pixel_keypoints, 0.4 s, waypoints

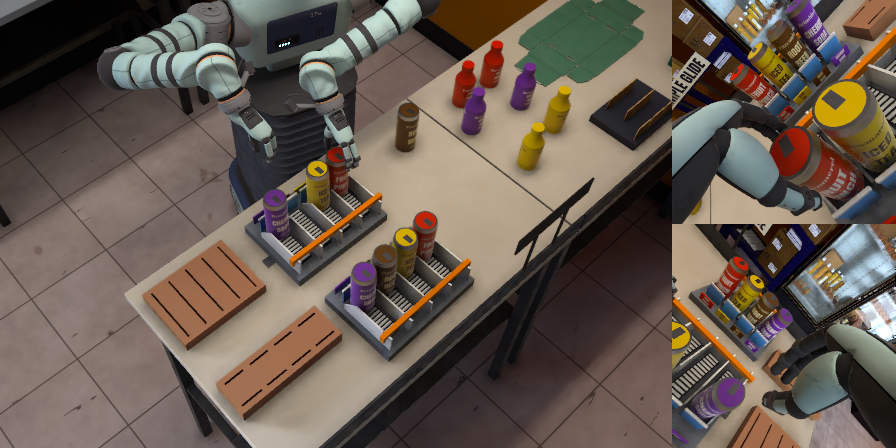R -150 -148 1566, 0 56 83, 71 59 -40, 17, tips 10 25 104, 18 54 106, 3 55 105. L 7 -154 1746, -3 60 80, -65 -62 44, 64, tips 13 -1 104, 20 -77 105, 6 -77 105. Base. Camera 1511, 0 -57 -82

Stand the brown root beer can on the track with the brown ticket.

R423330502415374507441406497t503476500i501523500m502523500 L508309466495350470518387466t500500500i500500500m500500500
